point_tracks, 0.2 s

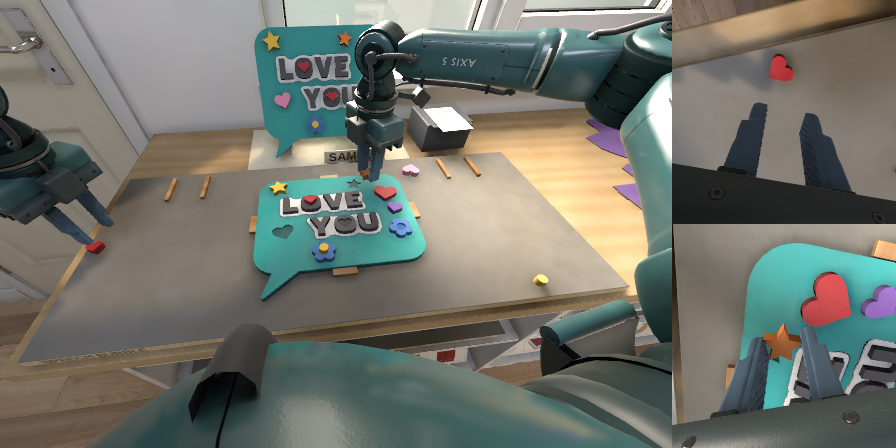R 65 -108 536, 0 67 74, 52 63 -58, 27. L -384 6 422, 1 67 74, 31 -71 63, 28. Base. Head -16 48. Camera 390, 0 -67 -74
0: (373.5, 110.4, 0.447)
1: (360.7, 163.2, 0.550)
2: (374.5, 175.4, 0.523)
10: (26.0, 163.7, 0.333)
11: (105.0, 216.5, 0.437)
12: (77.7, 238.4, 0.407)
base: (0.000, 0.000, 0.000)
head: (-0.286, 0.836)

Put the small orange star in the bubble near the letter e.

0: (359.5, 115.3, 0.457)
1: (350.0, 167.1, 0.558)
2: (361.4, 177.7, 0.534)
10: (14.0, 168.5, 0.340)
11: (93.5, 219.2, 0.444)
12: (67.0, 241.3, 0.413)
